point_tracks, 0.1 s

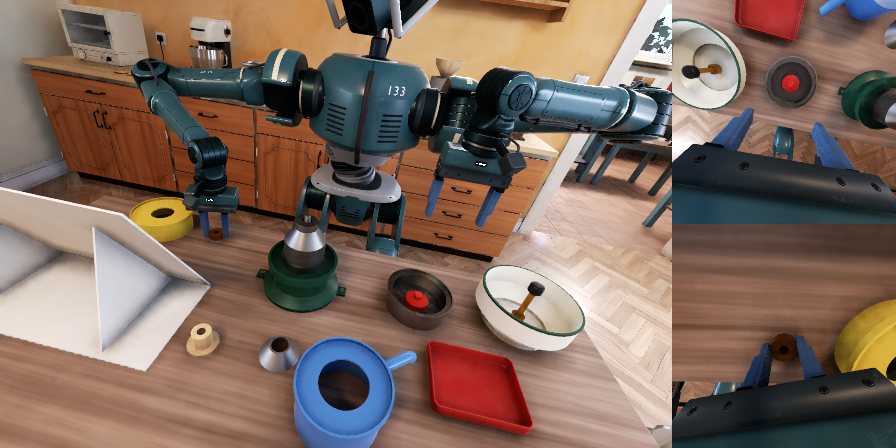R -300 20 752, -14 82 55, -99 -6 -15, 34. L 218 -18 548, -13 83 54, -98 -20 8, 82. Base. Camera 481, 13 -83 -54
0: (210.9, 188.5, 0.685)
1: (226.6, 231.6, 0.756)
2: (203.9, 230.3, 0.747)
10: (479.9, 149.9, 0.483)
11: (426.4, 207.6, 0.552)
12: (482.5, 218.7, 0.544)
base: (0.000, 0.000, 0.000)

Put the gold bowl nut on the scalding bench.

0: (211.1, 189.6, 0.687)
1: (219.6, 232.1, 0.755)
2: (211.3, 231.7, 0.752)
10: (479.9, 150.1, 0.483)
11: (426.4, 207.7, 0.552)
12: (482.6, 218.8, 0.544)
